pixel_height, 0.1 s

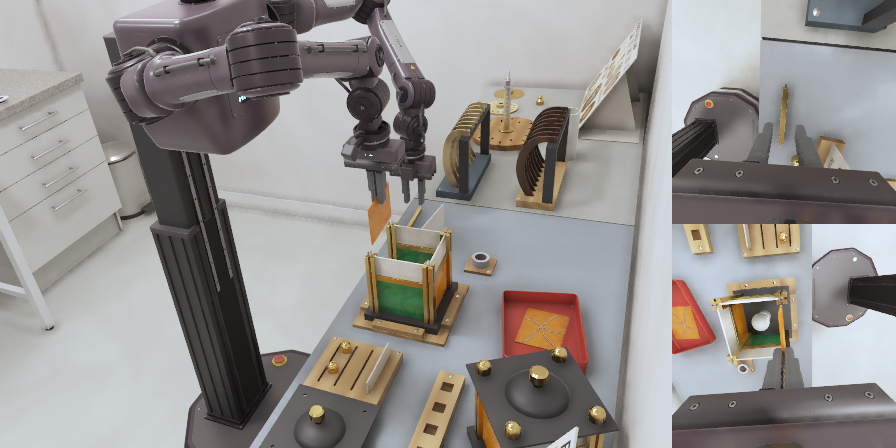R 19 610 1071, 2 100 4, -91 0 42, 2. L 117 815 1399, 0 100 0, 91 0 -42, 28. Base. Camera 882, -6 53 85, 99 11 0

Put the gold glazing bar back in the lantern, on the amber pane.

R377197267500500500498 L413201058500500500500 B500500500
